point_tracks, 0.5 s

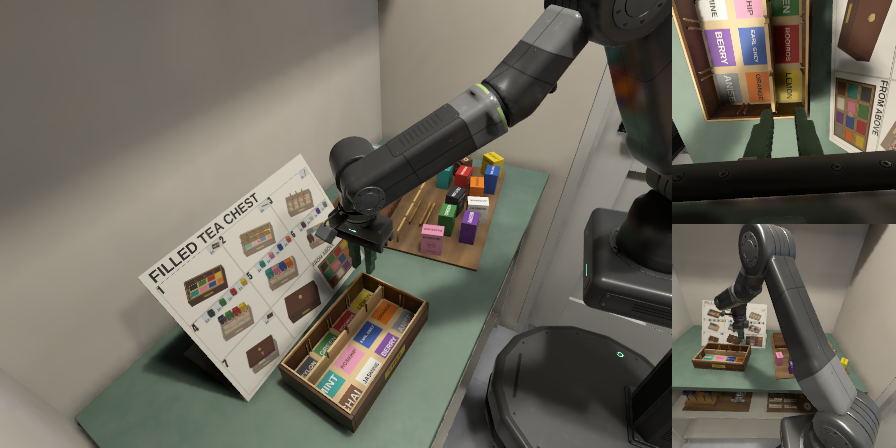R 54 79 727, 11 77 63, -81 -30 50, 21. Base. Camera 667, -11 -76 -64
0: (358.4, 215.6, 0.650)
1: (371.4, 266.7, 0.716)
2: (353.6, 259.3, 0.737)
base: (0.000, 0.000, 0.000)

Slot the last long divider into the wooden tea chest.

0: (388.2, 169.3, 0.747)
1: (397.7, 217.7, 0.814)
2: (380.8, 213.0, 0.833)
